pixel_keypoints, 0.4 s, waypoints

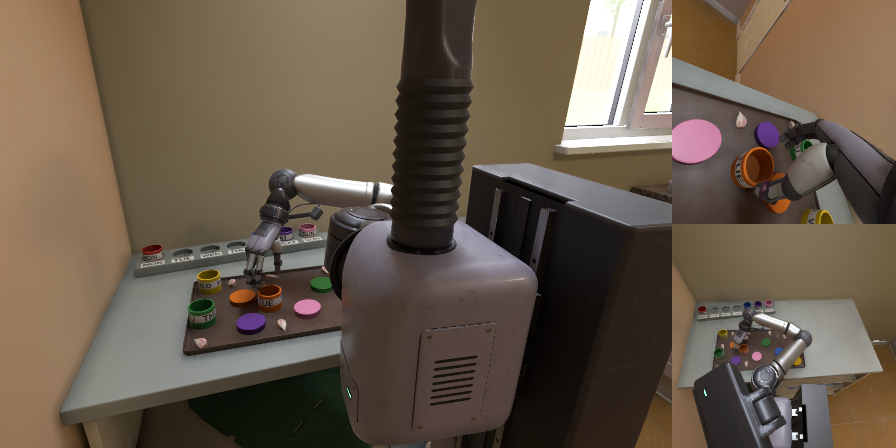R -147 110 796, 0 94 35, -47 31 -83, 60, tips 13 3 105, 20 75 105, 5 76 106, -8 34 55. Base. Camera 461, 0 -94 -35

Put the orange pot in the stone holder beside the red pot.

R428525519444587521420615515t500500500i500501500m500500500r500500500 B500500500
